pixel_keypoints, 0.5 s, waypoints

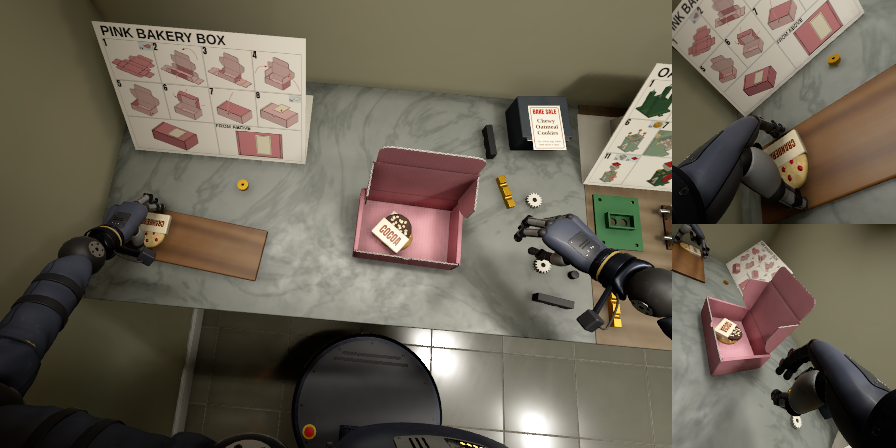R 373 37 801, -17 5 98, -58 -81 -6, 22, tips 15 28 125, 24 65 125, 6 65 125, -10 40 66, -21 40 59. L -422 11 947, -1 26 97, -14 96 -26, 96, tips 15 10 123, 24 -104 125, 6 -104 125, -10 -40 66, -22 -39 60. Base. Camera 947, 1 -26 -97

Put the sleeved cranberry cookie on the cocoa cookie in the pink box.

R736526500695538500685516500t500500500i500500501m500499500r500500500l499500499 L291483500311537503322475498t500488501i500505501m500508500r500500500l500500500 B500500500
